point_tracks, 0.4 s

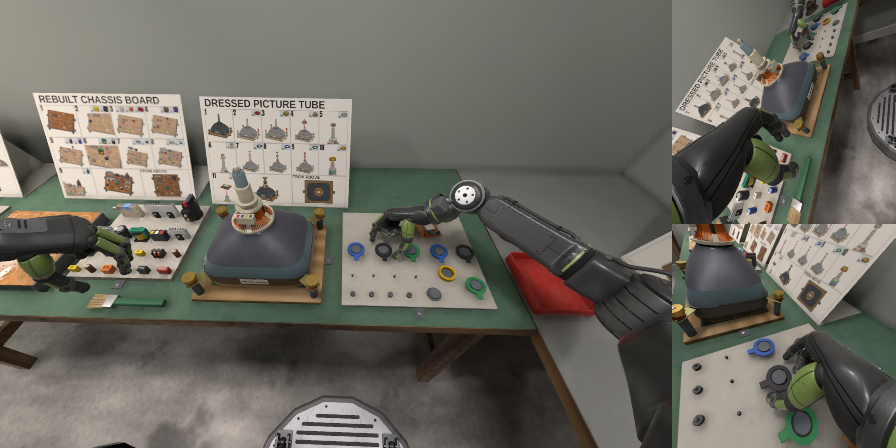R 122 54 634, -37 84 40, -69 -54 49, 38, tips 15 10 125, 15 83 125, 6 43 74, -10 40 66, -22 39 59. L -380 83 407, -1 67 74, -73 50 -46, 41, tips 15 -19 124, 24 -75 125, 7 -75 125, -10 -40 66, -22 -40 59. Base. Head 2 47. Camera 524, 0 -68 -73
0: (406.4, 203.0, 0.585)
1: (392.7, 251.2, 0.620)
2: (374.7, 237.8, 0.648)
3: (0.015, 0.010, 0.125)
4: (0.015, 0.083, 0.125)
5: (0.006, 0.043, 0.074)
6: (-0.010, 0.040, 0.066)
7: (-0.022, 0.039, 0.059)
10: (36.2, 224.9, 0.318)
11: (78.0, 286.0, 0.393)
12: (121.9, 263.7, 0.421)
13: (0.015, -0.019, 0.124)
14: (0.024, -0.075, 0.125)
15: (0.007, -0.075, 0.125)
16: (-0.010, -0.040, 0.066)
17: (-0.022, -0.040, 0.059)
base: (0.000, 0.000, 0.000)
head: (0.031, 0.821)

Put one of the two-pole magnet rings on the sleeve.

0: (405.9, 205.4, 0.591)
1: (391.2, 252.2, 0.627)
2: (375.6, 240.6, 0.652)
3: (0.015, 0.015, 0.125)
4: (0.015, 0.078, 0.125)
7: (-0.021, 0.039, 0.059)
10: (36.1, 224.9, 0.318)
11: (77.9, 286.0, 0.393)
12: (121.8, 263.7, 0.421)
